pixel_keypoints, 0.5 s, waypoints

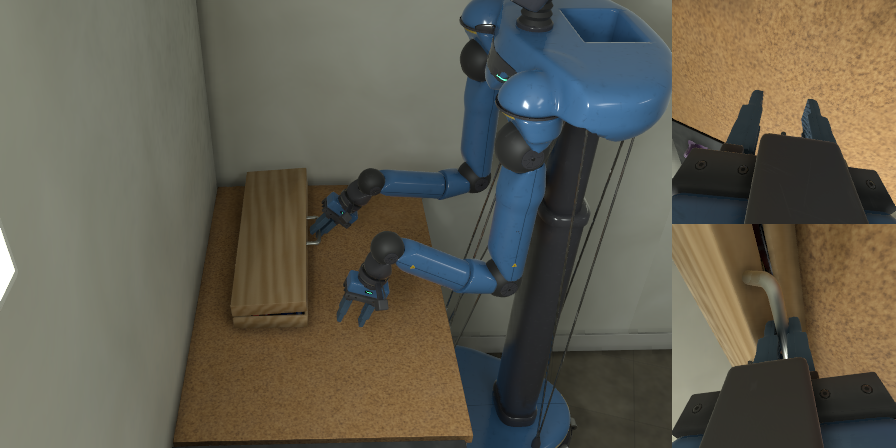R -55 20 2072, -68 60 43, 74 52 43, 12. L 36 222 1730, -35 76 55, 94 26 24, 44. Base. Camera 2154, 1 -80 -60

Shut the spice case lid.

R508474503478509504484516502 L533584500
